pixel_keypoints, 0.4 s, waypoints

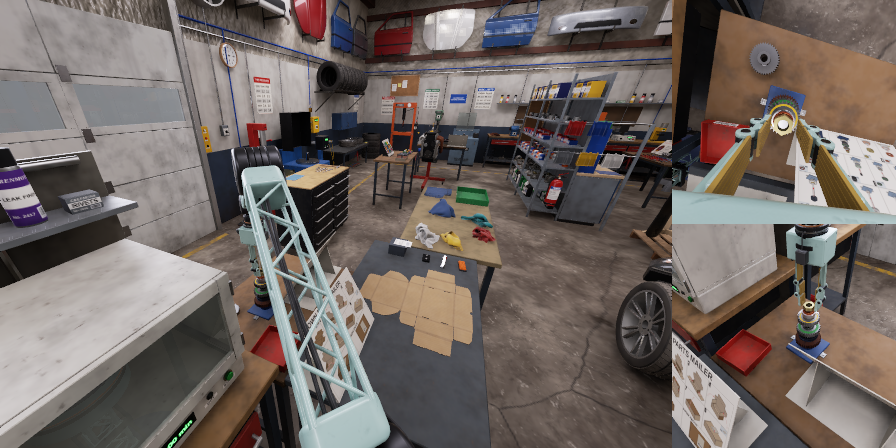R -371 217 1250, 0 90 43, 29 -41 86, 51. Camera 989, 0 -90 -43

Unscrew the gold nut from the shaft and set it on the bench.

R421533500421567510427560491
